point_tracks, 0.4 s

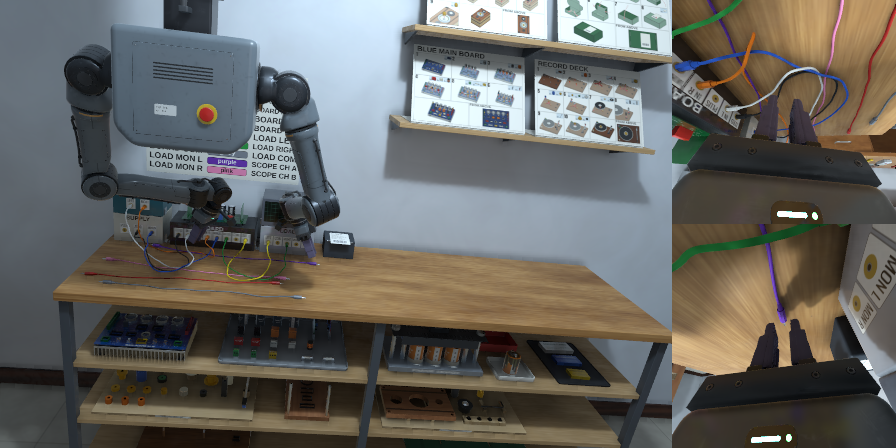R -91 108 1838, 31 90 29, 3 -32 95, 20. L -493 48 1719, -50 76 41, -34 26 -90, 20. Base. Camera 1549, 11 -94 -32
0: (300.0, 222.9, 1.803)
1: (310.2, 253.9, 1.819)
2: (311.1, 249.9, 1.857)
10: (207.6, 210.1, 1.670)
11: (190.7, 238.3, 1.701)
12: (197.5, 235.0, 1.737)
base: (0.000, 0.000, 0.000)

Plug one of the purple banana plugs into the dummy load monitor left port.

0: (299.2, 230.3, 1.812)
1: (309.4, 261.1, 1.828)
2: (310.4, 256.9, 1.866)
10: (207.6, 210.0, 1.670)
11: (190.7, 238.3, 1.701)
12: (197.5, 235.0, 1.737)
